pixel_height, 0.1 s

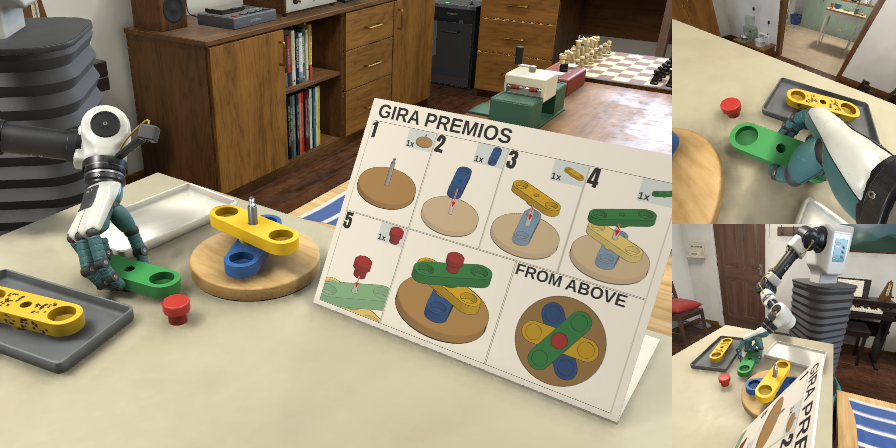R -310 523 897, 41 89 -20, -43 0 -90, 46, tips 15 15 124, 24 76 125, 7 76 125, -10 40 65, -21 39 59. Base. Camera 544, 0 44 90, 100 0 0

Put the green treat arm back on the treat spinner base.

R127270023500500500484t502524495i499488498m499489497r500500497l501500498 B500500500
